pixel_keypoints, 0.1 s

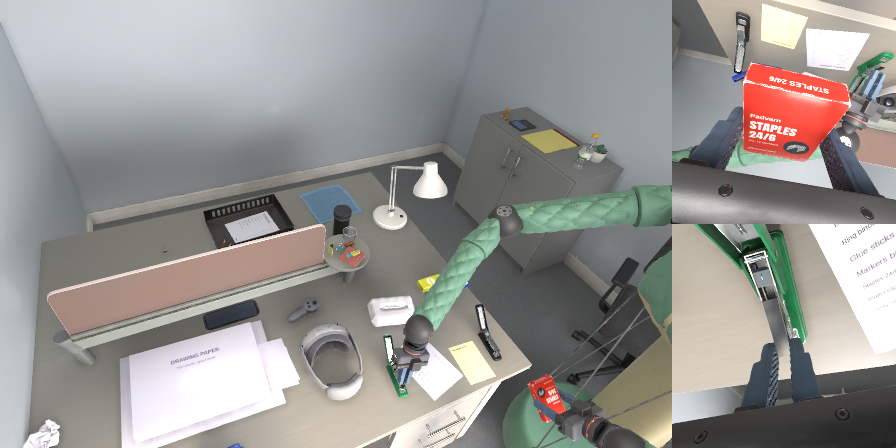R 224 513 1374, -17 90 40, 94 2 35, 13. L 585 480 1138, -36 -16 92, -92 21 -33, 70. Base. Camera 1345, 7 -73 -68

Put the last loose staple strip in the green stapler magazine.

R573688499563731502569729499 L751799500700767501722752499 B500500500
